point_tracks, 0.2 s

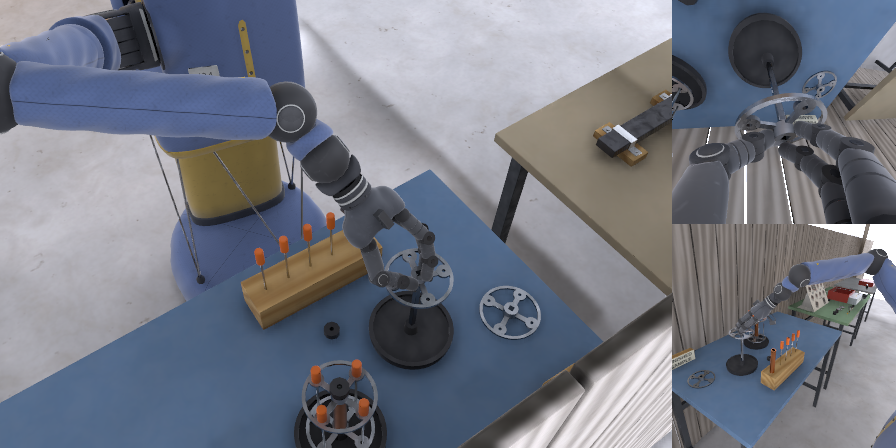R 139 82 1176, 60 70 40, 68 -70 21, 12, tips 0 -22 176, 15 21 178, -15 4 176. Base. Camera 1214, -1 -60 -80
0: (376.6, 221.9, 1.128)
1: (410.7, 277.9, 1.173)
2: (423.1, 264.4, 1.179)
3: (0.000, -0.022, 0.176)
4: (0.015, 0.021, 0.178)
5: (-0.015, 0.004, 0.176)
base: (0.000, 0.000, 0.000)

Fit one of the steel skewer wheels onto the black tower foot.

0: (376.7, 224.1, 1.132)
1: (413.0, 277.2, 1.178)
2: (420.8, 268.8, 1.182)
3: (0.000, -0.017, 0.174)
4: (0.015, 0.013, 0.175)
